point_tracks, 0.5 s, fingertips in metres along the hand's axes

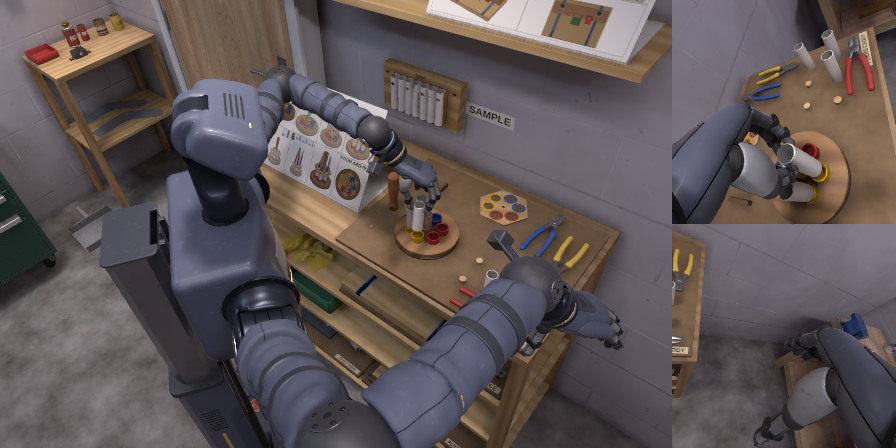R 349 177 770, 9 71 70, 96 -25 13, 96, tips 15 -12 123, 21 106 124, 4 106 125, -13 107 122, -28 104 102. L 202 -45 1225, 10 72 68, -96 -10 25, 17, tips 15 -32 123, 24 -65 125, 6 -62 125, -10 -43 56, -22 -42 51. Base. Camera 1004, -9 -71 -70
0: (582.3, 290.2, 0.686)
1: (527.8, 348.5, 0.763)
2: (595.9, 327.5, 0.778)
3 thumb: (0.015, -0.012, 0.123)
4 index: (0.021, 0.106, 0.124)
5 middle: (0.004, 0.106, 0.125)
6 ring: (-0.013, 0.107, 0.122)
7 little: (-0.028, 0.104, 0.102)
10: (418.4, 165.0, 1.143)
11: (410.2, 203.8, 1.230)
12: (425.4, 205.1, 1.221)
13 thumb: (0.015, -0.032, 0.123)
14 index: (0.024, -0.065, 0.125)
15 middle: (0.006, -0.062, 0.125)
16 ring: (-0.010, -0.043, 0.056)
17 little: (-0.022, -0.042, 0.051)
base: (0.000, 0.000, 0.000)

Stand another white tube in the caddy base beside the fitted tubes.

0: (583.1, 290.5, 0.686)
1: (528.5, 348.8, 0.763)
2: (596.5, 327.8, 0.778)
10: (417.9, 171.6, 1.158)
11: (412.5, 209.7, 1.243)
12: (421.8, 210.6, 1.237)
13 thumb: (0.017, -0.046, 0.119)
14 index: (0.022, -0.055, 0.122)
15 middle: (0.006, -0.057, 0.122)
16 ring: (-0.011, -0.042, 0.056)
17 little: (-0.021, -0.041, 0.052)
